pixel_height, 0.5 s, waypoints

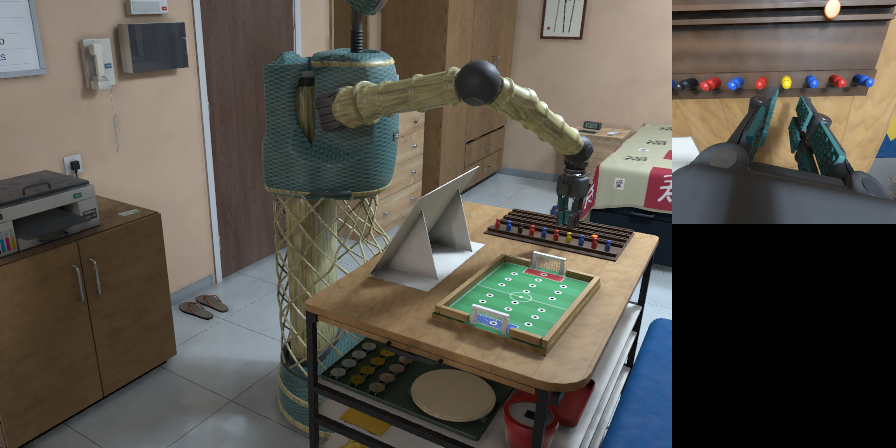R 733 648 1791, -1 100 -1, 59 0 -81, 27. Base. Camera 749, 0 34 94, 100 1 0

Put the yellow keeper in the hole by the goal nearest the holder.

R567223086501494500500 B500500500
